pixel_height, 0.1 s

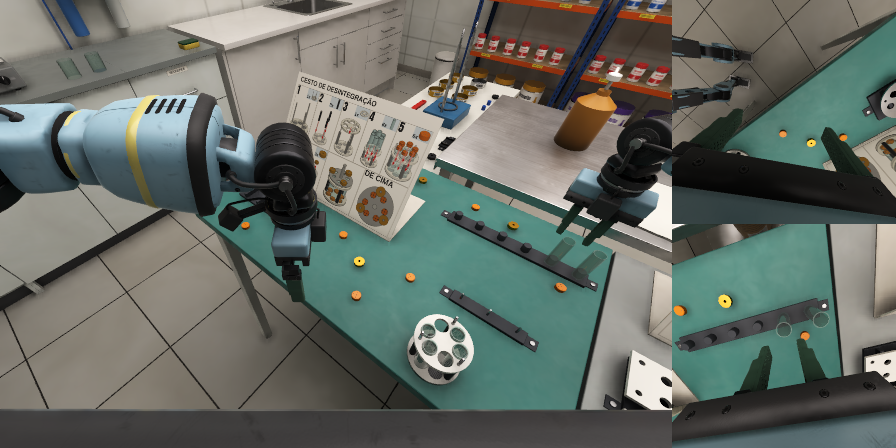R 479 438 383, 0 100 -1, 74 -1 -67, 36. L -59 410 289, 1 100 0, 1 0 100, 110. Base. Head 0 47. Camera 560, 0 73 68, 100 0 0

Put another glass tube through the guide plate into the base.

R577231116501506499500 L301263150 B500500500
